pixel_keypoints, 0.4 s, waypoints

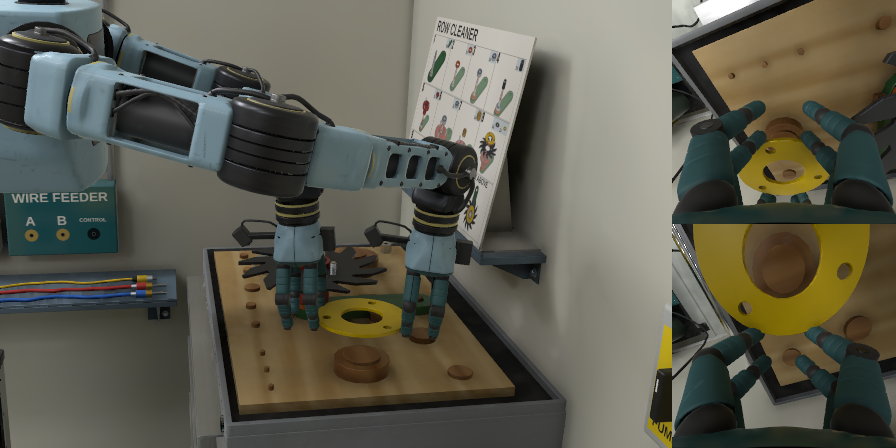R 116 133 1143, -11 95 31, 12 -30 95, 39, tips 18 -27 131, 19 28 131, -19 20 130, -19 -22 130. L -45 123 1160, 5 96 29, 13 -29 95, 36, tips 19 26 131, 19 -26 131, -19 -28 131, -19 27 131. Base. Camera 563, 4 -95 -30

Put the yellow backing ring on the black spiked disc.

R575440534561568539563553526t501502499i500496499m500503500r500497500 L452428534461539534454559532t500500500i500500500m500506499r500495499
